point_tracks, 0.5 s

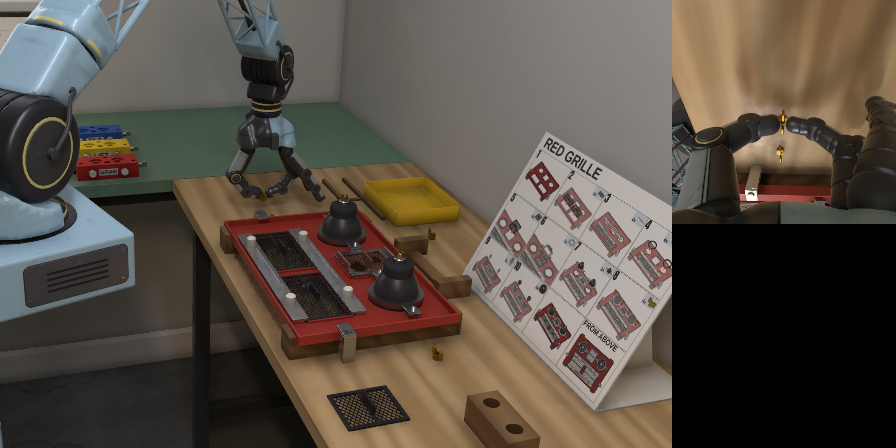R -148 -58 1910, -6 92 40, 93 -10 35, 6, tips 0 -17 158, 30 110 168, 0 13 161, -30 111 168. Camera 728, 6 -91 -41
0: (264.6, 139.3, 1.862)
1: (256.9, 195.2, 1.905)
2: (269.1, 194.1, 1.915)
3: (0.000, -0.017, 0.158)
4: (0.030, 0.110, 0.168)
5: (0.000, 0.013, 0.161)
6: (-0.030, 0.111, 0.168)

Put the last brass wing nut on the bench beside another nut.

0: (264.4, 147.9, 1.869)
1: (258.1, 203.0, 1.915)
2: (267.4, 202.2, 1.922)
3: (0.000, -0.015, 0.157)
4: (0.030, 0.111, 0.167)
5: (0.000, 0.009, 0.159)
6: (-0.030, 0.112, 0.167)
